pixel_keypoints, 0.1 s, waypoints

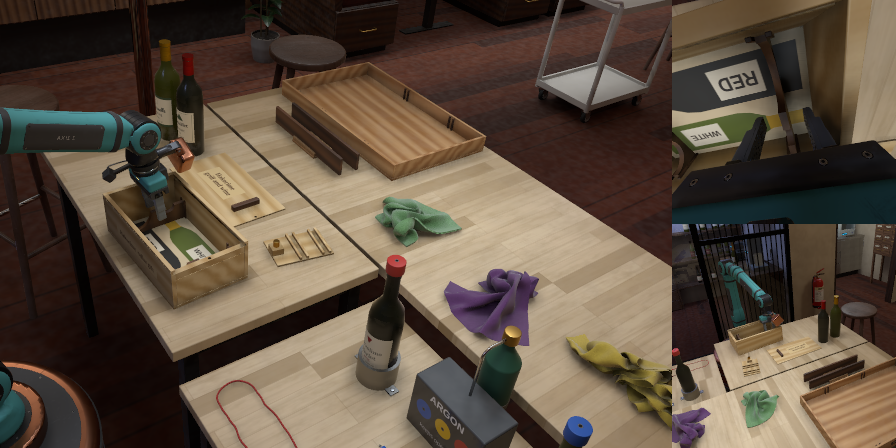R -445 -38 1662, 1 75 66, -63 -51 59, 52. Base. Camera 1063, 9 -80 -60

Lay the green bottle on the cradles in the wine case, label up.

R309376478326448479312427480 B499500500
